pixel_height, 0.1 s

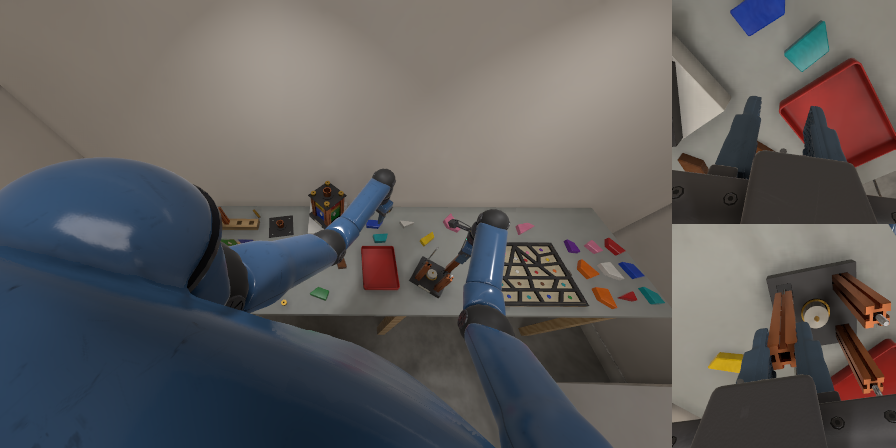R 467 760 363, 5 100 -3, -58 1 -81, 21. L 168 762 548, 4 100 4, 70 0 -72, 39. Base. Camera 945, 0 83 56, 100 0 0

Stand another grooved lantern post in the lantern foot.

R457259157500500500479 L375216183 B500500500
